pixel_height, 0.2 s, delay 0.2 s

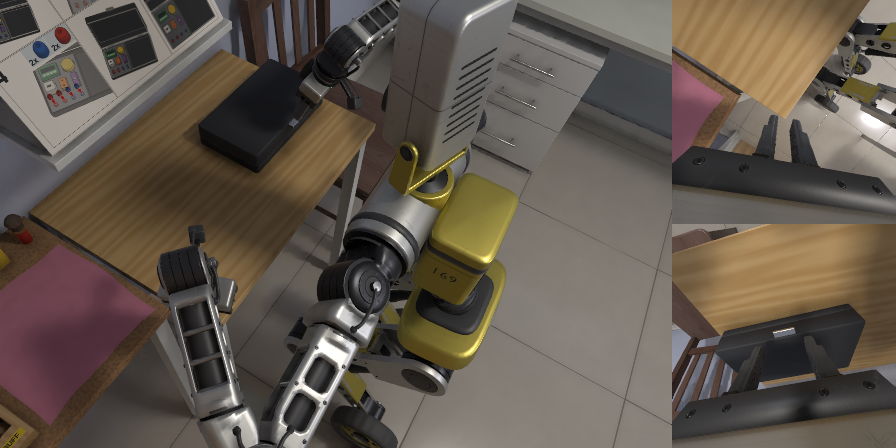R 10 819 852, -31 93 19, -51 1 -86, 56. L -144 857 382, 2 98 19, 99 0 -15, 18. Base. Camera 939, 8 83 55, 100 -9 0

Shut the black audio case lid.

R308100139498500498500 L208305082 B500500500
